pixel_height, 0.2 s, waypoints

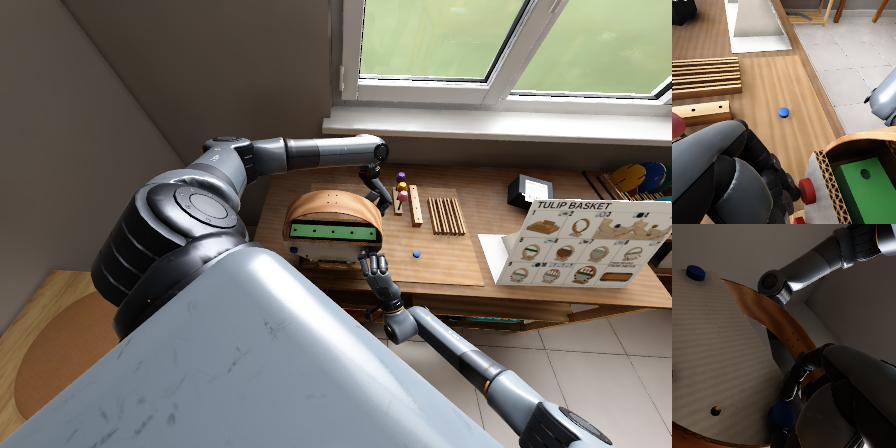R 106 594 283, -1 -1 100, -51 -86 -1, 18, tips 17 22 108, 26 69 109, 6 44 67, -13 41 60. L 111 600 397, -35 75 -56, -91 -42 1, 0, tips 24 -43 81, 23 -47 124, 6 -44 75, -13 -40 67. Base. Head 40 58. Camera 735, 0 84 54, 100 0 0

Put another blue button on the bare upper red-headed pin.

R371250140500500500506t500495500i501503500m500500505r500499506 L370219134t501500500i500499500m500500500r500500500 B500500500
